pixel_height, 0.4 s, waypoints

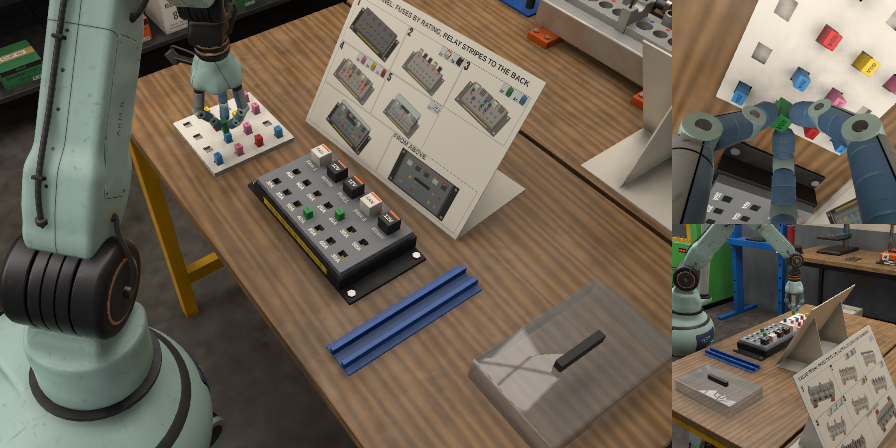R -212 779 937, -1 100 1, 81 0 59, 11, tips 0 -14 146, 11 7 146, -13 7 146. Base. Camera 861, 0 76 66, 100 0 0

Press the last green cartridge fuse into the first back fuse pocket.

R265138088499499500489t500506497i491495495m510495495 B499500500
